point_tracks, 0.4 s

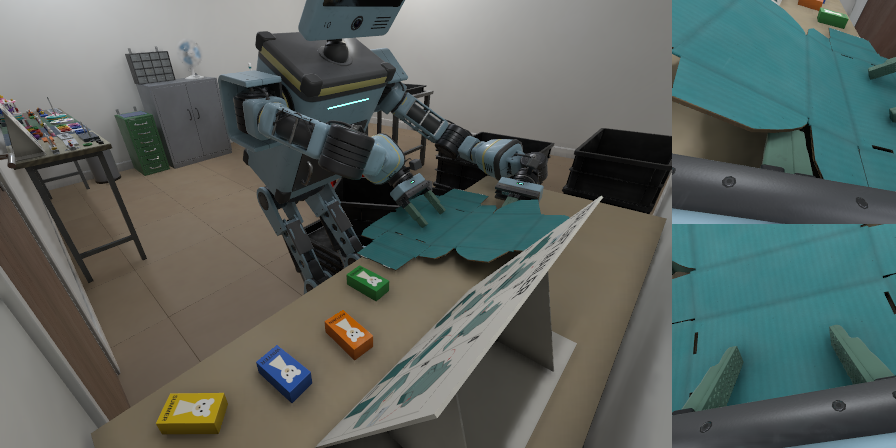R 269 -23 926, 60 79 -17, -69 39 -61, 88. L 456 -24 897, -63 68 -38, -72 -31 62, 0. Base. Camera 478, -5 -86 -50
0: (403.8, 182.1, 0.946)
1: (440.3, 207.8, 0.958)
2: (420.6, 222.3, 0.893)
10: (520.6, 186.0, 0.943)
11: (498.7, 213.0, 0.903)
12: (506.3, 215.1, 0.891)
base: (0.000, 0.000, 0.000)

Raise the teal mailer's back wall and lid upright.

0: (403.7, 184.3, 0.947)
1: (439.7, 210.2, 0.961)
2: (420.0, 225.1, 0.896)
10: (517.7, 173.6, 0.925)
11: (488.6, 194.8, 0.891)
12: (495.6, 197.2, 0.877)
